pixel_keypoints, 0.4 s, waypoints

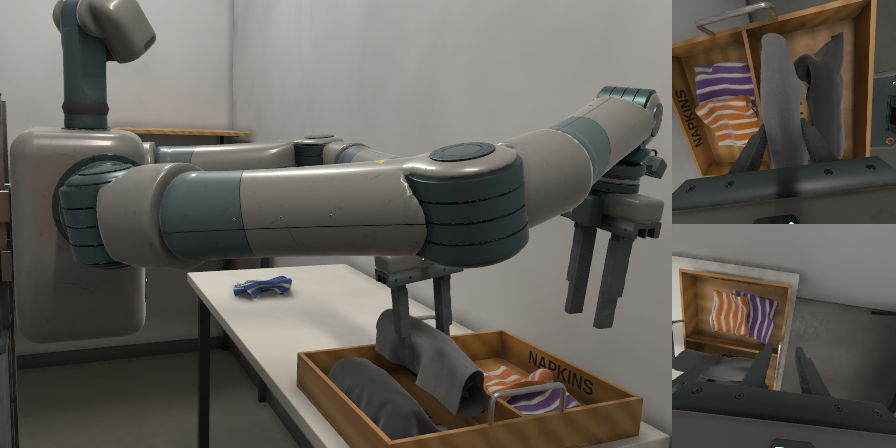R 338 117 860, -8 97 24, 39 25 -89, 42. L 139 194 1007, 9 97 21, -91 17 -37, 57. Base. Camera 445, 4 -99 -16

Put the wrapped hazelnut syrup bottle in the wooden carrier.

R766499500733616500767641500 L581585502568701504605686500 B500500500
